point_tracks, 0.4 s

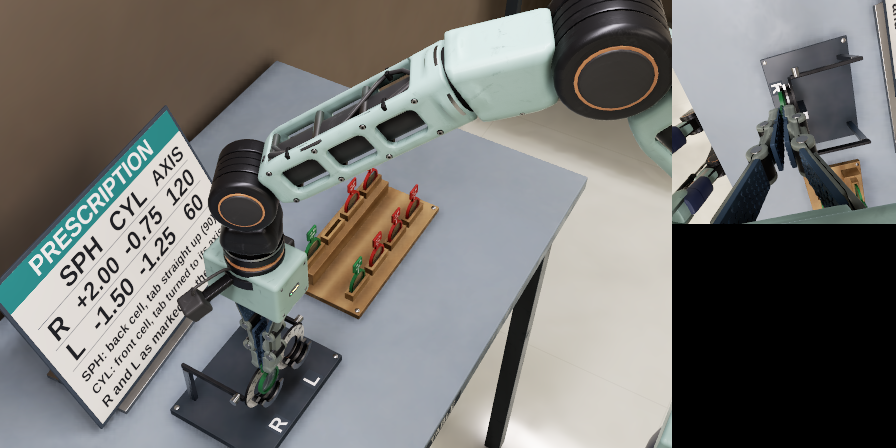R -83 153 1068, 1 68 73, -85 -38 36, 2. Base. Camera 1044, -2 -68 -74
0: (257.8, 289.1, 0.979)
1: (272.7, 356.5, 1.064)
2: (257.5, 348.4, 1.071)
base: (0.000, 0.000, 0.000)

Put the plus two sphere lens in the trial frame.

0: (255.1, 289.6, 0.984)
1: (269.6, 356.2, 1.069)
2: (255.7, 348.9, 1.076)
